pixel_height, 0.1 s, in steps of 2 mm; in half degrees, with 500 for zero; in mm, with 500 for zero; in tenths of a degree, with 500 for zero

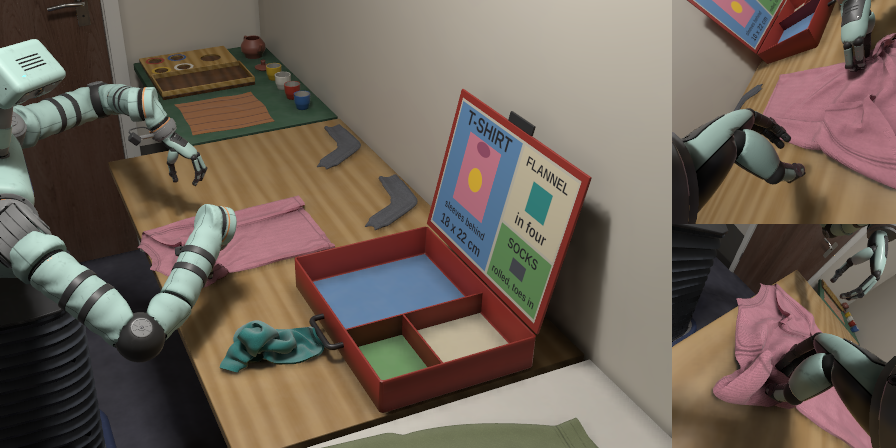R -306 1085 1639, -1 100 3, -28 -4 96, 21, tips 13 22 104, 17 54 105, 3 55 105. L -378 979 1869, -8 100 1, -99 -8 13, 34, tips 13 -16 105, 18 -63 105, 3 -63 105. Base. Camera 1882, -1 51 86, 100 2 0

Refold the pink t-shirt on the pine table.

R207269399500500500492t500504500i500495500m500495500 L184178451500500500499t500500500i500500500m500500500
